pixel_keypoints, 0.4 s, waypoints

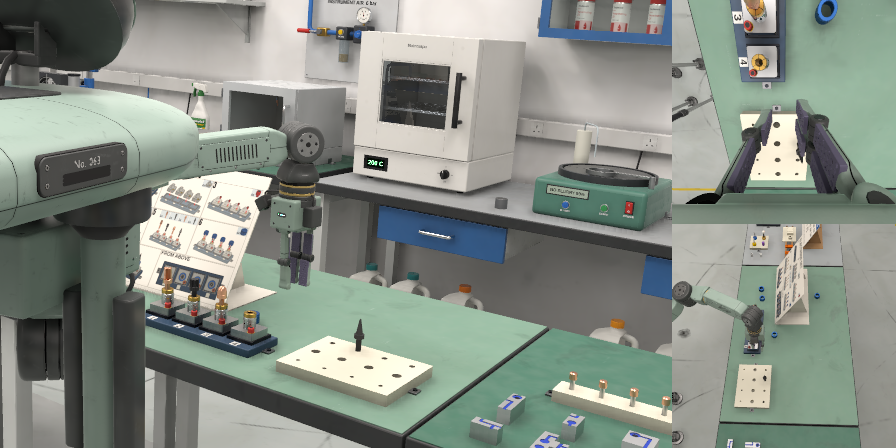R -80 95 1572, -7 97 22, 54 -15 83, 30. Base. Camera 584, 7 -97 -22

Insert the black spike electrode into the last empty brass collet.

R524513482512615482527606482 B500500500
